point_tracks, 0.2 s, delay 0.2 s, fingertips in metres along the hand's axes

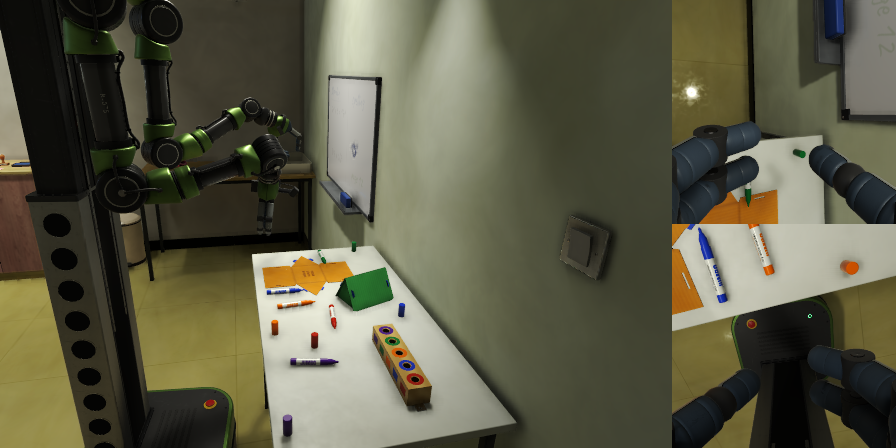R -203 8 1191, -13 93 33, 8 34 -94, 29, tips 0 -23 145, 12 23 147, -12 23 147. L -175 -289 1640, 34 66 67, 91 -41 -5, 29, tips 0 24 145, 12 -22 146, -12 -22 146. Base. Camera 1458, 3 -94 -34
0: (267.3, 185.2, 1.151)
1: (264.8, 222.8, 1.214)
2: (263.4, 228.7, 1.168)
3 thumb: (0.000, -0.023, 0.145)
4 index: (0.012, 0.023, 0.147)
5 middle: (-0.012, 0.023, 0.147)
10: (277.6, 124.5, 1.560)
11: (296.3, 147.0, 1.639)
12: (285.0, 152.2, 1.641)
13 thumb: (0.000, 0.024, 0.145)
14 index: (0.012, -0.022, 0.146)
15 middle: (-0.012, -0.022, 0.146)
base: (0.000, 0.000, 0.000)

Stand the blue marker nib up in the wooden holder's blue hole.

0: (266.7, 184.9, 1.152)
1: (264.1, 222.5, 1.214)
2: (262.7, 228.4, 1.169)
4 index: (0.012, 0.022, 0.146)
5 middle: (-0.012, 0.023, 0.146)
10: (277.1, 124.5, 1.561)
11: (295.8, 146.9, 1.640)
12: (284.5, 152.2, 1.642)
13 thumb: (0.000, 0.024, 0.146)
14 index: (0.012, -0.023, 0.147)
15 middle: (-0.012, -0.023, 0.147)
base: (0.073, 0.058, 0.091)
